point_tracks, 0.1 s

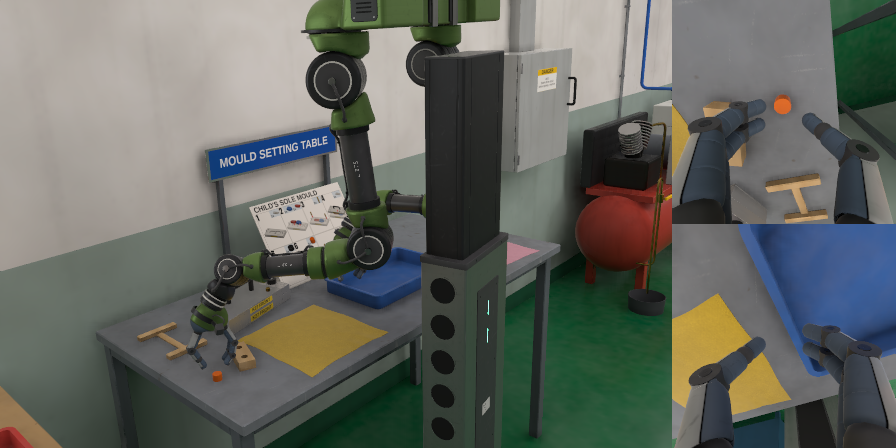R 41 156 1966, 5 95 30, 90 -17 41, 41, tips 0 -29 145, 12 28 146, -12 28 147. L -301 337 1581, 6 95 30, -91 17 -38, 40, tips 0 29 145, 12 -28 147, -12 -28 147. Base. Camera 833, -5 -95 -30
0: (346.4, 236.7, 1.930)
1: (339.4, 275.7, 1.954)
2: (356.9, 271.6, 1.978)
3: (0.000, -0.029, 0.145)
4: (0.012, 0.028, 0.146)
5: (-0.012, 0.028, 0.147)
10: (208.0, 314.8, 1.545)
11: (201.7, 362.0, 1.570)
12: (225.4, 355.9, 1.592)
13: (0.000, 0.029, 0.145)
14: (0.012, -0.028, 0.147)
15: (-0.012, -0.028, 0.147)
base: (0.000, 0.000, 0.000)

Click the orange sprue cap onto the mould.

0: (346.4, 236.7, 1.930)
1: (339.5, 275.6, 1.954)
2: (356.9, 271.6, 1.978)
3: (0.000, -0.029, 0.146)
5: (-0.012, 0.028, 0.146)
10: (209.4, 325.2, 1.555)
11: (203.0, 371.9, 1.580)
12: (226.6, 365.7, 1.602)
15: (-0.012, -0.029, 0.147)
